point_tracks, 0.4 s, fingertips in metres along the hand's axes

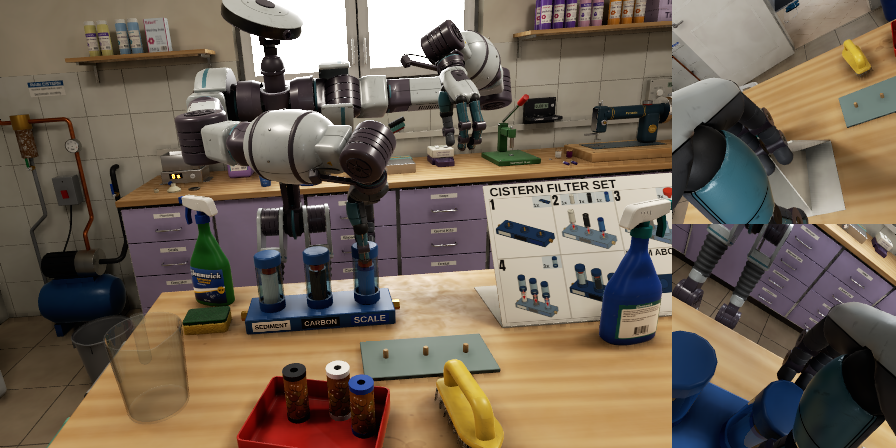R 60 48 1010, 9 95 31, 4 -31 95, 62, tips 22 17 153, 30 99 155, 6 99 155. L 285 -196 1104, 6 95 30, -28 -27 92, 46, tips 21 -25 153, 30 -91 155, 6 -91 155. Base. Camera 522, -7 -95 -31
0: (358.9, 191.2, 0.973)
1: (363.2, 252.6, 0.971)
2: (362.8, 239.0, 1.049)
3 thumb: (0.022, 0.017, 0.153)
4 index: (0.030, 0.099, 0.155)
5 middle: (0.006, 0.099, 0.155)
10: (457.6, 86.0, 1.068)
11: (449.6, 137.7, 1.135)
12: (464.4, 140.9, 1.074)
13 thumb: (0.021, -0.025, 0.153)
14 index: (0.030, -0.091, 0.155)
15 middle: (0.006, -0.091, 0.155)
base: (0.000, 0.000, 0.000)

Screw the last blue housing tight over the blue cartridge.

0: (361.0, 191.2, 0.974)
1: (372.0, 251.6, 0.975)
2: (355.5, 239.9, 1.047)
10: (457.5, 86.2, 1.069)
11: (449.4, 137.9, 1.135)
12: (464.2, 141.0, 1.075)
13 thumb: (0.021, -0.024, 0.153)
